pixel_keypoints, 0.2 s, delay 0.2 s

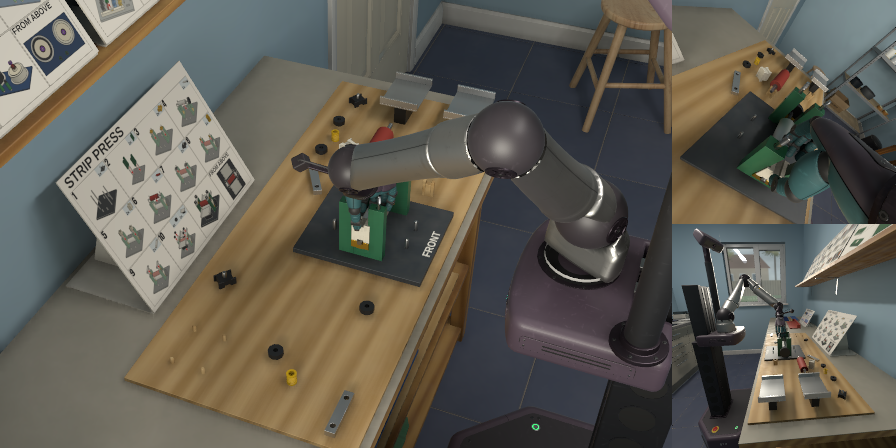R 48 -16 1719, -1 72 69, 35 -64 68, 34, tips 15 22 125, 21 72 125, 4 72 126, -13 72 122, -27 74 110. Base. Camera 1237, 0 -75 -66

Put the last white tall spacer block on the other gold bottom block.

R527343476520438475528407479t500496500i500503500m500503500r500503500l500503500
